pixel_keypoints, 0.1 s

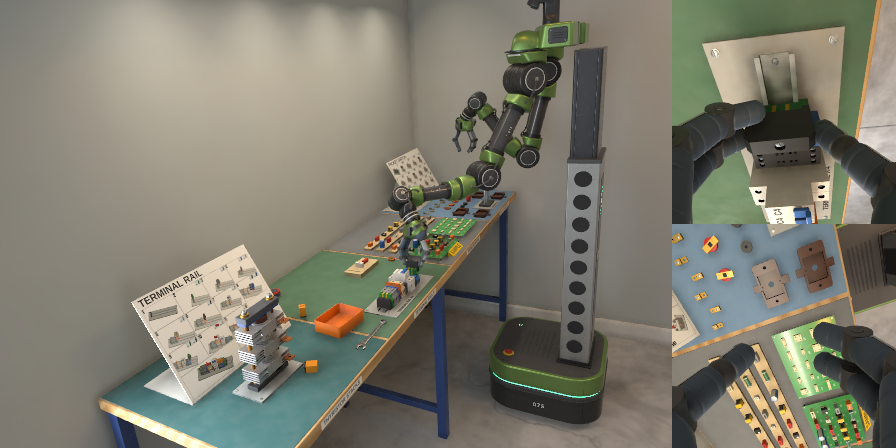R 622 -363 2386, 10 95 30, 69 15 -70, 40, tips 0 -29 146, 12 28 147, -12 28 147. L 282 137 1791, 0 99 17, 73 12 -67, 37, tips 0 28 145, 12 -21 145, -12 -31 147. Base. Camera 779, -10 -95 -31

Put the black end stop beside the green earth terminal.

R626349500620386502633387498t500500500i500500500m500501500 L577518504581568506572565501t500492499i500500500m500514497 B500500500
